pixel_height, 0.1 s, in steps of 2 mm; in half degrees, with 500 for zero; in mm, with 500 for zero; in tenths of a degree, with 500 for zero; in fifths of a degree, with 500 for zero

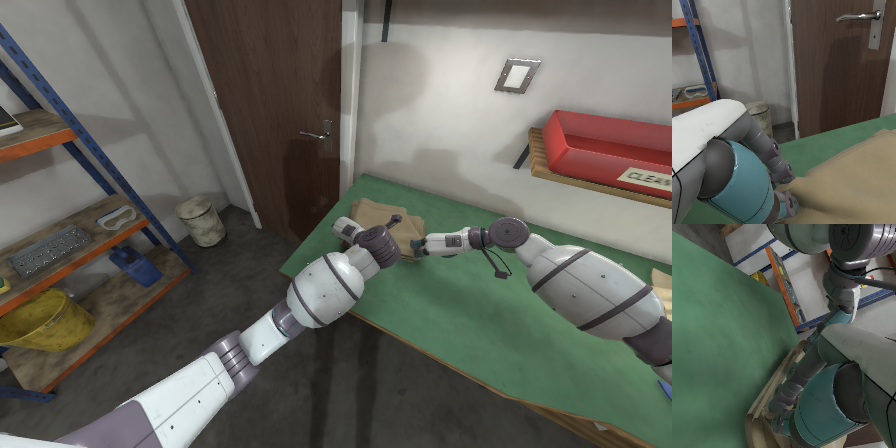R 287 607 462, -19 85 48, -98 -19 -5, 0, tips 21 52 153, 32 67 156, 5 66 155. L 50 600 527, 12 87 47, 83 17 -53, 0, tips 21 -45 154, 30 -65 155, 5 -63 155. Base. Head 6 46. Camera 1468, 0 72 70, 100 0 0

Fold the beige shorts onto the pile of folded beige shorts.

R421251431500501500500t504532485i496474488m501487493 L346234433500500501500t502491498i500505498m501504498
